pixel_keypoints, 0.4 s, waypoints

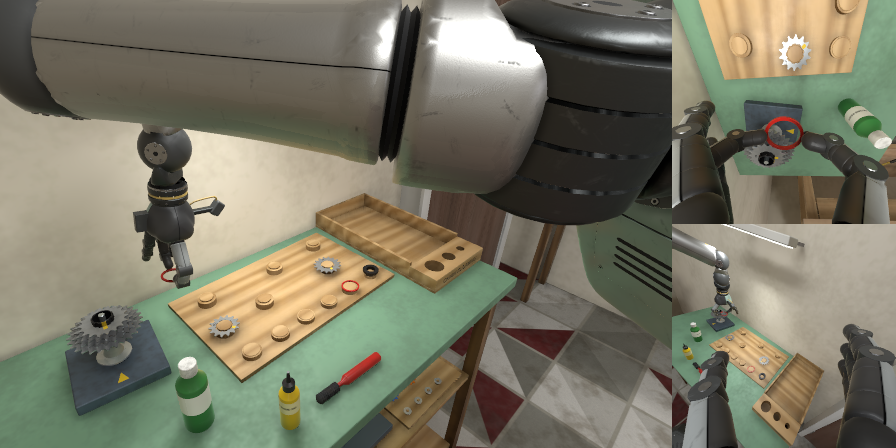R 350 -298 691, -93 9 37, 20 -72 66, 126, tips 0 -75 145, 23 74 147, 0 74 147, -23 74 147. L -289 91 700, -12 89 43, 61 41 -68, 35, tips 0 28 129, 23 -82 143, 0 -25 131, -23 -86 142. Base. Camera 603, 2 -87 -49

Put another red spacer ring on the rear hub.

R777219500703275500691221500 L276512460284615466279596454t500496498i500500500m500505498r500496497 B500500500
